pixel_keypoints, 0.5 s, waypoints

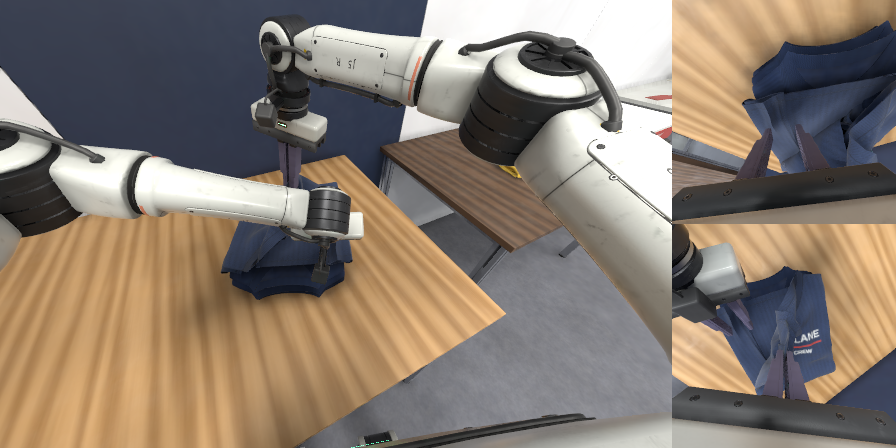R -104 -95 517, -14 61 78, -91 -39 14, 4. L -21 29 559, -3 16 99, -100 2 -4, 43. Base. Head -8 45. Camera 519, 0 -71 -71

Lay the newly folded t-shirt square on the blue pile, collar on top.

R453366500458439501451436499 L490501541477512533502511533 B500500500
